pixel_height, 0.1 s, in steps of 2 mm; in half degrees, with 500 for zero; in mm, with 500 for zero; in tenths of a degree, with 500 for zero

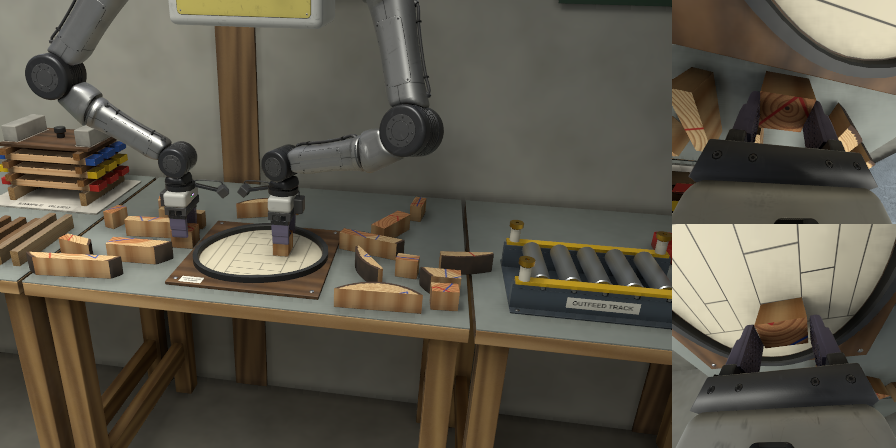R -112 595 1297, 0 100 0, 14 0 99, 59. L -361 608 1349, 0 100 1, -12 1 -99, 52. Base. Camera 1454, 1 40 92, 100 -2 0

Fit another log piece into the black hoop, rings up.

R283229433500500500508 L183224426500500500492 B500500500
